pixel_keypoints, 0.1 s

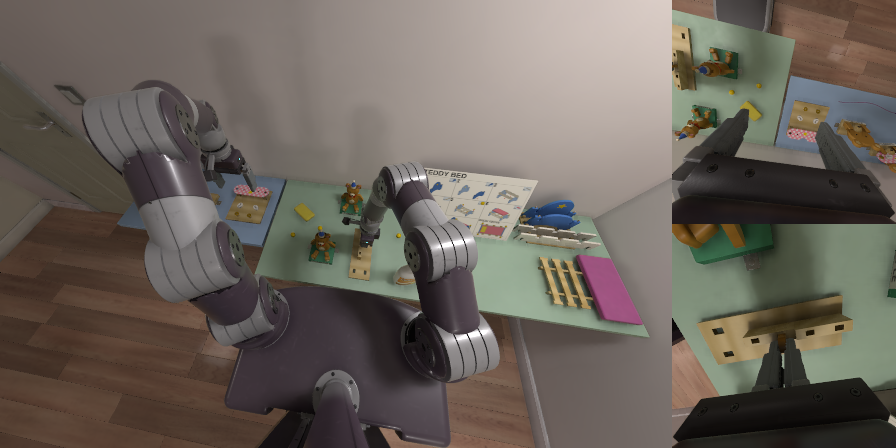R 121 80 939, 0 50 86, 16 -85 50, 9. L -305 -122 690, 0 51 86, -99 -12 7, 94. Base. Camera 916, 0 -51 -86

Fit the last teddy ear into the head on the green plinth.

R531505496527529500528523493 L384394500383437500419443500 B500500500
